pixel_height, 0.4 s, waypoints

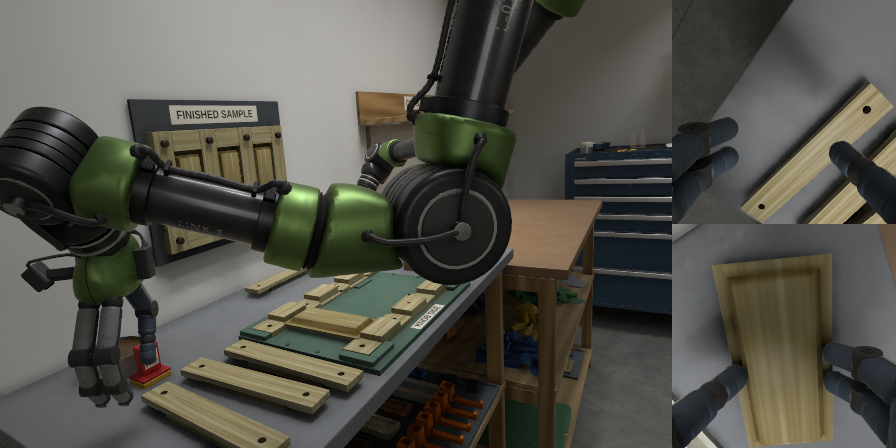R 68 300 1281, 1 100 1, 83 -1 55, 54, tips 0 -35 145, 12 36 147, -12 36 147. L -242 227 449, 0 100 0, 2 0 100, 64, tips 0 41 146, 12 -40 146, -12 -40 147. Base. Camera 320, -2 19 98, 100 9 0

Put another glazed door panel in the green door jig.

R373238051500481500485t500537485i500470491m500470491 L130369092t500500500i500499500m500500500 B500500500
